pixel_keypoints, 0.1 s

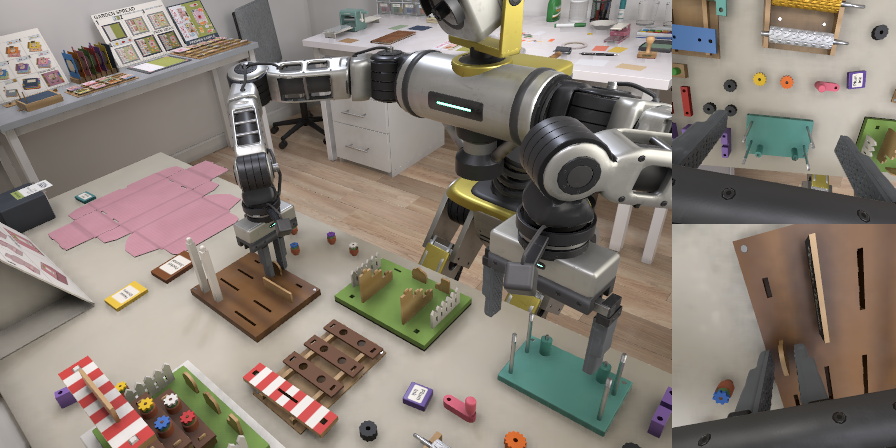R -119 83 987, 11 84 54, -69 46 -56, 22. L 224 117 551, 12 84 54, -63 -36 69, 110. Base. Camera 617, -12 -84 -54

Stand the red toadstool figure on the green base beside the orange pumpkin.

R427484500443557494435565506 L713524500 B500500500
